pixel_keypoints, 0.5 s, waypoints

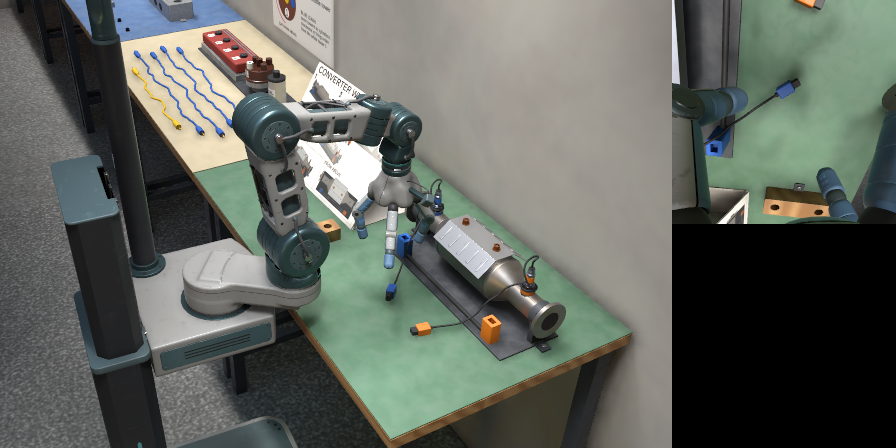R 120 21 1646, 0 82 57, -99 -7 10, 99, tips 0 -56 158, 124 0 138, 0 62 158, -124 0 138. Base. Camera 1118, 0 -82 -57

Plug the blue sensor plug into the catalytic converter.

R558456508573529510537524507t500523500i500500500m500478500r499500500 B500500500
